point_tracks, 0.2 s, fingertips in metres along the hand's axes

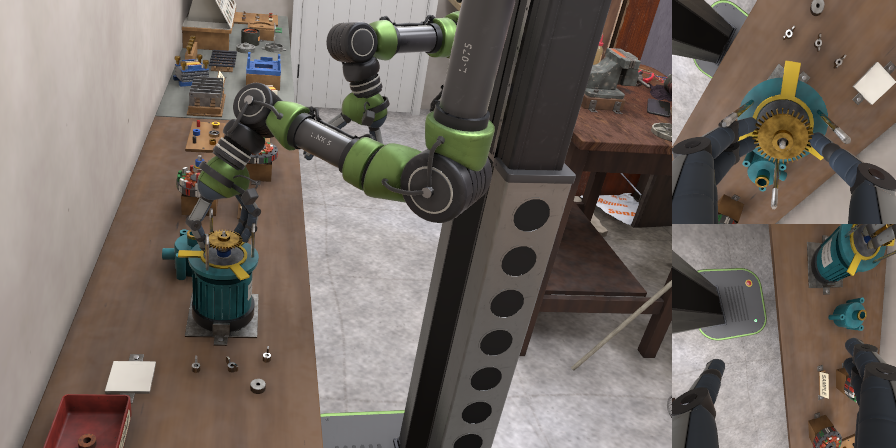R 16 -124 1332, -35 87 34, -93 -27 -26, 126, tips 0 -75 146, 12 74 147, -12 74 147. L -198 23 1171, -9 86 51, -78 25 -57, 56, tips 0 37 145, 12 -37 146, -12 -37 146. Base. Camera 1607, 9 -86 -51
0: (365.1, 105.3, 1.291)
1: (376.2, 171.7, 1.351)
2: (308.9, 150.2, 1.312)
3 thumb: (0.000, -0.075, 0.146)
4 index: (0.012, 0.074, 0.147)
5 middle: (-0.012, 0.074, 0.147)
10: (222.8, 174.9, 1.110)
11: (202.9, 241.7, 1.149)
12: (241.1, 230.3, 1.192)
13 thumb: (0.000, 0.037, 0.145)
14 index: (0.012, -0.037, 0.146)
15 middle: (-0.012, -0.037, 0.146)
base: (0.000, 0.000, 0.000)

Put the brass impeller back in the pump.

0: (365.1, 105.3, 1.290)
1: (376.2, 171.8, 1.351)
2: (308.9, 150.2, 1.312)
10: (222.6, 176.4, 1.112)
11: (206.6, 241.9, 1.155)
12: (237.4, 232.7, 1.190)
13 thumb: (0.000, 0.020, 0.141)
14 index: (0.012, -0.023, 0.144)
15 middle: (-0.012, -0.022, 0.144)
